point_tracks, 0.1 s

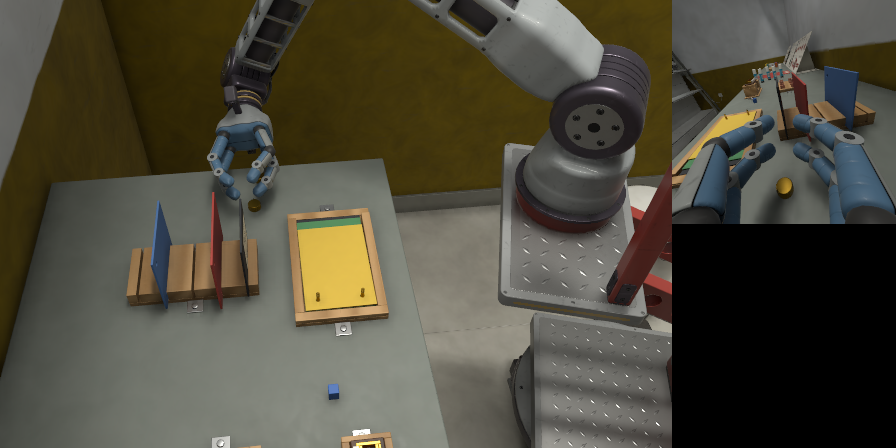R -148 -65 1037, 6 84 -54, -99 13 9, 20, tips 19 -18 147, 18 18 147, -18 18 146, -18 -18 147. Base. Camera 1660, 0 -67 -74
0: (243.7, 126.1, 1.102)
1: (254.7, 180.8, 1.035)
2: (230.6, 184.2, 1.039)
3: (0.019, -0.018, 0.147)
4: (0.018, 0.018, 0.147)
5: (-0.018, 0.018, 0.146)
6: (-0.018, -0.018, 0.147)
base: (0.000, 0.000, 0.000)

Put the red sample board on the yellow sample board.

0: (228.3, 134.7, 1.101)
1: (240.4, 188.6, 1.032)
2: (215.8, 190.6, 1.031)
6: (-0.018, -0.018, 0.146)
